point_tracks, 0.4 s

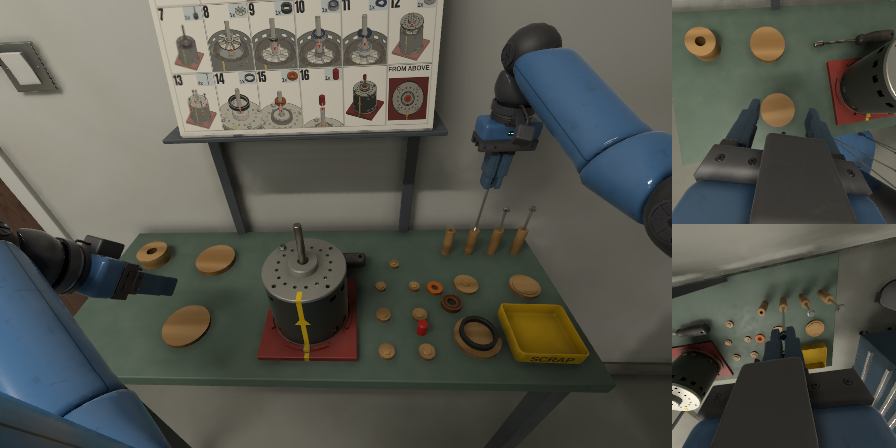R 302 -85 610, 5 77 64, 100 -2 -6, 9. L -302 92 507, 24 28 93, 94 18 -30, 66. Base. Camera 1314, -5 -77 -64
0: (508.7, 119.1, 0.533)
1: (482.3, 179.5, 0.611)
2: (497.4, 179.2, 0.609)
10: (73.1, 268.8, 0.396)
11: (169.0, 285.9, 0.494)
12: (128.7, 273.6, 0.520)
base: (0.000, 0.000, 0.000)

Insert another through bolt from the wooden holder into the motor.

0: (512.0, 107.0, 0.521)
1: (487.1, 170.3, 0.598)
2: (497.9, 170.0, 0.597)
10: (73.2, 268.7, 0.396)
11: (169.0, 285.9, 0.495)
12: (128.7, 273.5, 0.520)
